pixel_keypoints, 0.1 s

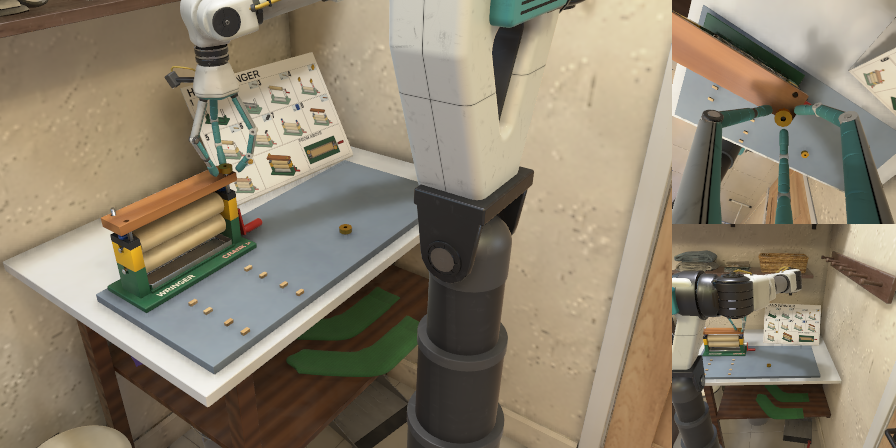R -215 -114 1233, 2 87 50, 62 -40 68, 39, tips 0 -27 199, 22 12 200, -22 13 199. Base. Camera 706, -3 -87 -49

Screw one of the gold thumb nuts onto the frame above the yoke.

R382325500377422497400404503t500500500i500500500m499500501 B500500500
